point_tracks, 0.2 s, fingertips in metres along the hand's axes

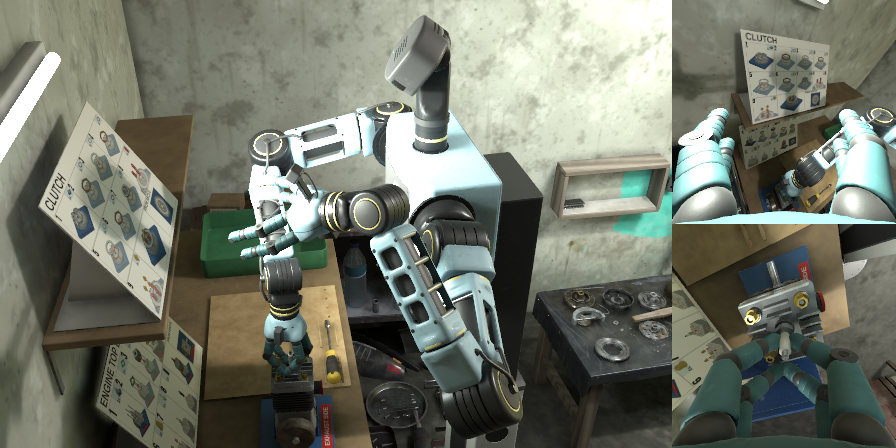R -102 297 1503, 1 88 47, 97 11 -23, 5, tips 18 -10 130, 19 12 130, -19 5 130, -19 -6 130. L -117 -13 1134, -81 3 58, 40 -69 60, 112, tips 19 66 131, 19 -66 131, -19 -66 131, -19 66 131. Base. Camera 1305, -3 -83 -55
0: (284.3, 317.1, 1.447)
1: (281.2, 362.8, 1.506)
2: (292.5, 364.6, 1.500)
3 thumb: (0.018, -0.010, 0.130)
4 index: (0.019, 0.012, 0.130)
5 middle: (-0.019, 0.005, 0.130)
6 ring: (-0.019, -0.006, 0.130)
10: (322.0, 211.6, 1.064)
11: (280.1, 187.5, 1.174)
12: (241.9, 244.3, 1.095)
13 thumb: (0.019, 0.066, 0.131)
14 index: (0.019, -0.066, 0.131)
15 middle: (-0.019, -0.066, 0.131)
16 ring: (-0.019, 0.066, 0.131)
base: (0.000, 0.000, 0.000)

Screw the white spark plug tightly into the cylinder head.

0: (283.4, 316.6, 1.447)
1: (280.5, 360.1, 1.512)
2: (286.9, 364.6, 1.500)
3 thumb: (0.018, 0.003, 0.125)
4 index: (0.019, -0.007, 0.122)
5 middle: (-0.019, -0.011, 0.121)
6 ring: (-0.019, 0.009, 0.121)
10: (322.1, 211.6, 1.064)
11: (280.3, 187.6, 1.174)
12: (242.0, 244.2, 1.095)
